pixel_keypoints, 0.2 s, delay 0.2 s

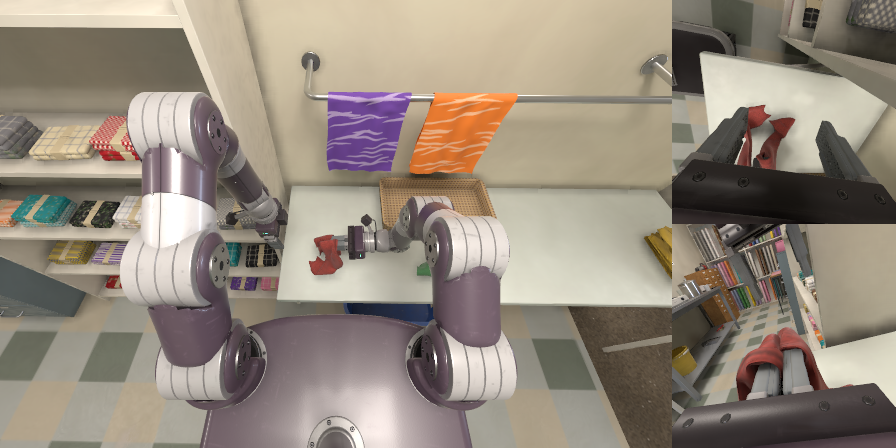R -34 61 842, -99 6 10, 2 -78 62, 7. L -166 23 806, 10 41 91, 1 -91 41, 80. Base. Head 0 57. Camera 876, 0 -54 -84

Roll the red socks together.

R527545506489553519489547512 L430483500 B500500500
